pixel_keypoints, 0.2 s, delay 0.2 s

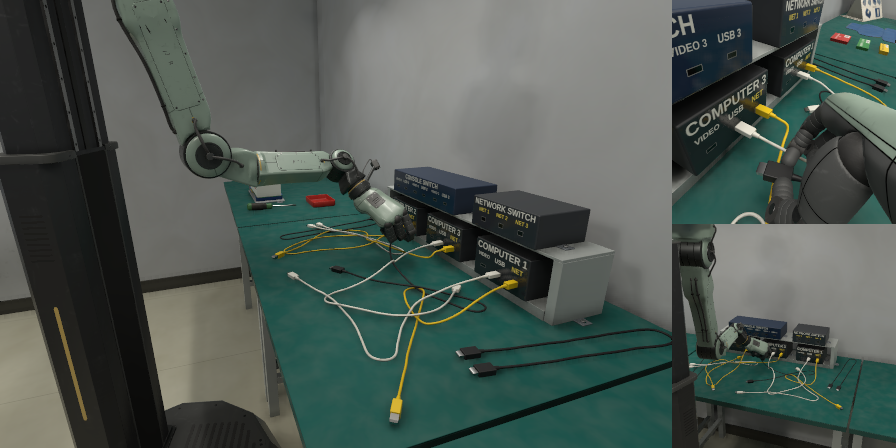R 179 41 1032, 41 77 49, 51 25 -82, 5, tips 22 39 129, 24 72 132, 8 54 76, -13 52 67. Base. Camera 1211, -2 -95 -30

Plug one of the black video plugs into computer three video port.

R557470540574521521577524527t503521489i505479488m500499501r500500500 B500500500
